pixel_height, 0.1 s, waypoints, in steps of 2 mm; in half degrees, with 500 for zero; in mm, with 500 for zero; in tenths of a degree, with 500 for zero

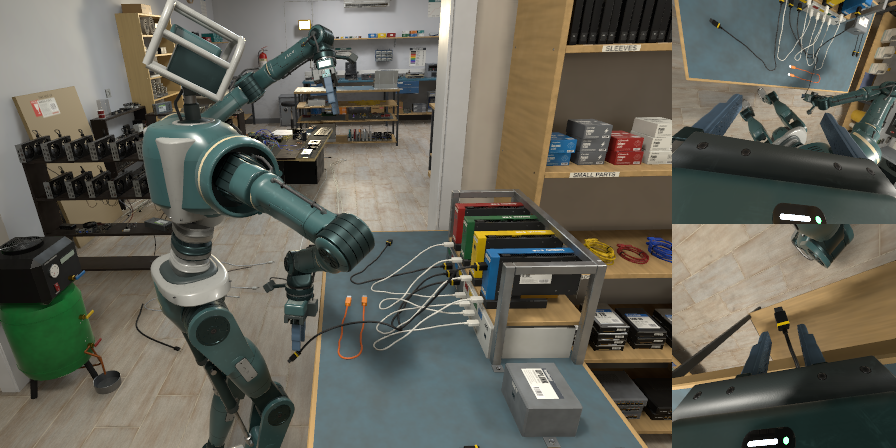R -112 702 902, -6 98 -17, 15 17 97, 38. L -11 185 1342, 16 90 -41, -9 -40 -91, 110. Base. Camera 1514, -1 39 92, 100 3 0

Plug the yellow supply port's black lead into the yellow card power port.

R294344400496492495500 L333104665500500500500 B500500500
